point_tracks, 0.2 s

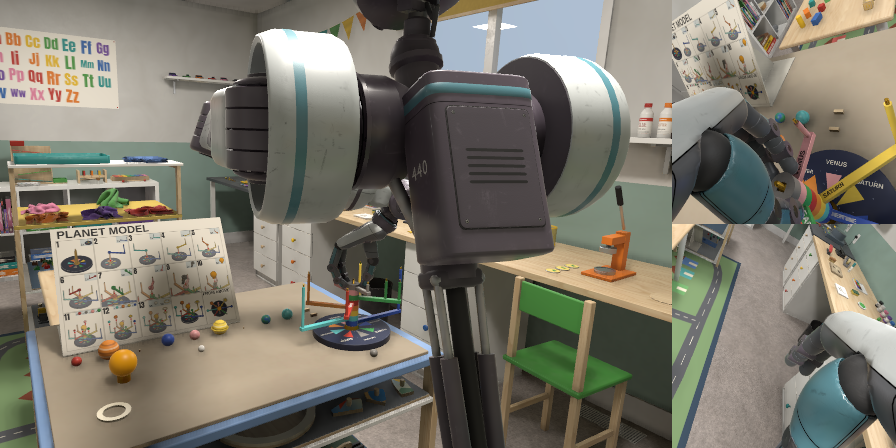R 272 -121 1587, -4 98 20, -29 -20 93, 119, tips 21 -14 152, 30 130 154, 6 130 155. L 46 146 1230, -4 98 17, 97 8 -23, 26, tips 22 -33 153, 34 -78 154, 9 -81 155. Camera 536, 3 -98 -20
0: (419.6, 150.1, 1.563)
1: (426.9, 189.5, 1.522)
2: (407.9, 183.9, 1.652)
3: (0.021, -0.014, 0.152)
4: (0.030, 0.130, 0.154)
5: (0.006, 0.130, 0.155)
10: (355.2, 234.2, 1.210)
11: (361.8, 281.0, 1.225)
12: (344.2, 279.0, 1.236)
13: (0.022, -0.033, 0.153)
14: (0.034, -0.078, 0.154)
15: (0.009, -0.081, 0.155)

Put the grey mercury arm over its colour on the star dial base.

0: (419.6, 150.0, 1.563)
1: (426.8, 189.4, 1.522)
2: (407.8, 183.9, 1.652)
10: (355.1, 234.3, 1.210)
11: (364.5, 281.4, 1.223)
12: (341.5, 278.8, 1.237)
13: (0.022, -0.026, 0.153)
14: (0.034, -0.088, 0.154)
15: (0.009, -0.088, 0.154)
